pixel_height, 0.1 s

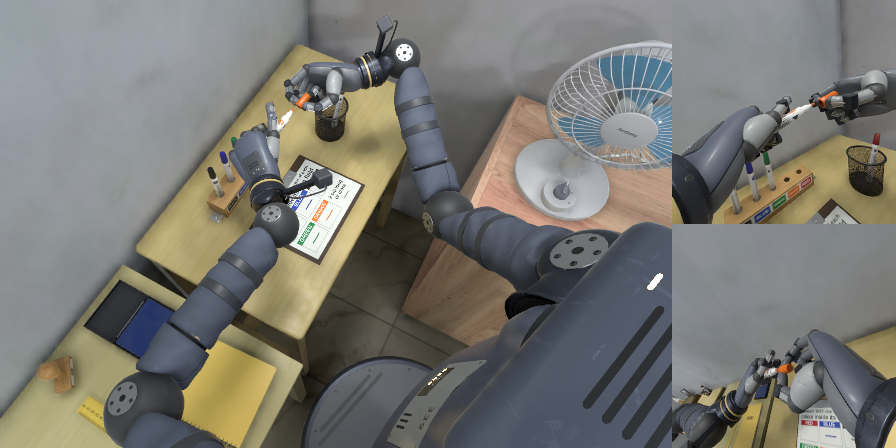R -48 620 532, -53 17 -83, -83 7 55, 2, tips 17 34 107, 19 57 108, 7 45 63, -10 43 56, -22 42 51. L -102 682 510, 9 64 76, 58 59 -57, 0, tips 61 -96 82, 22 -44 67, 4 -47 63, -13 -44 55, -29 -45 53. Base. Camera 869, 3 90 44, 100 -4 0

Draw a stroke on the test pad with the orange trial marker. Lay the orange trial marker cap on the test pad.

R296108249500500500498t501510496i503488492m500500500r500500500l500500500 L272135187502502500500t500501502i500498496m500497497r500499499l500500500 B500500500
